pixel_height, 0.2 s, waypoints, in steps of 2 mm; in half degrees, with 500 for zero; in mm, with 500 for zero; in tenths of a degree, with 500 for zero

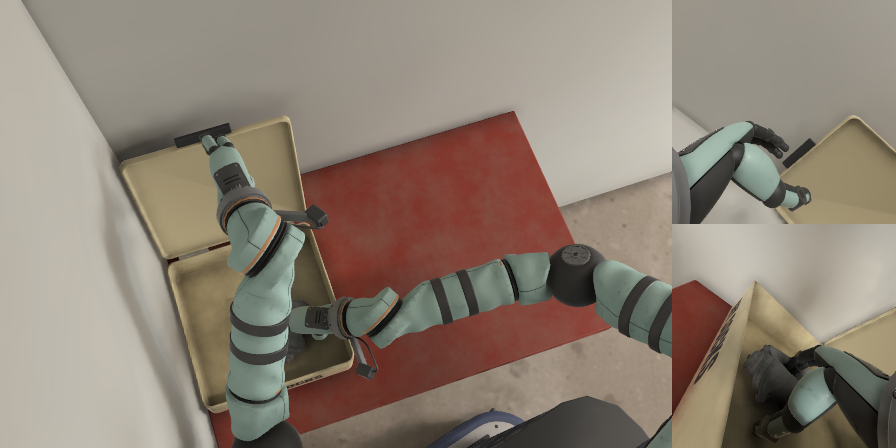R -53 1280 273, -25 97 4, -95 -26 16, 70, tips 13 0 104, 18 82 105, 3 82 105. L -134 942 417, -20 91 37, 43 42 -80, 51, tips 13 -7 104, 18 -71 105, 4 -71 106. Base. Camera 2106, 1 94 34, 100 -1 0

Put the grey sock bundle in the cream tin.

R294330414500500500497t500501500i500496501m500497500 L226169582500500500501t500500500i500500500m500500500 B500500500
